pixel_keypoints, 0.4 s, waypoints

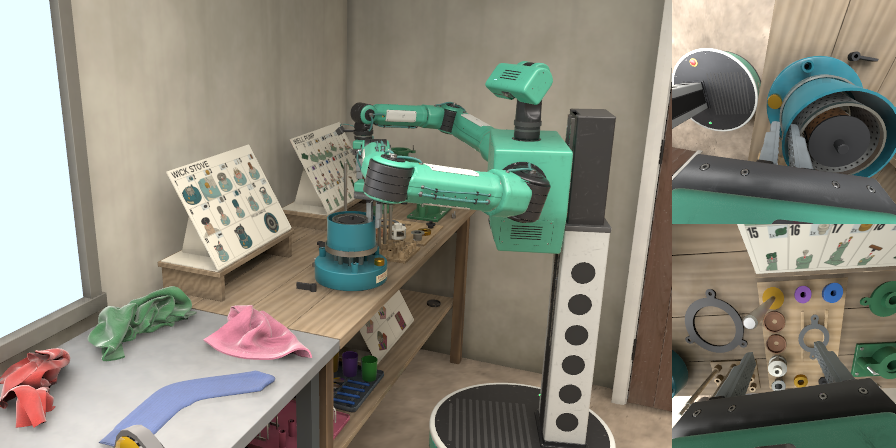R 95 -180 2488, 0 95 30, 30 -28 91, 79. L 110 -3 2034, 0 95 30, -93 -11 35, 12. Base. Camera 1570, 0 -95 -30

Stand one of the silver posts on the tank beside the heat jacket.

R526372500 L538430498530489499543492497 B500500500
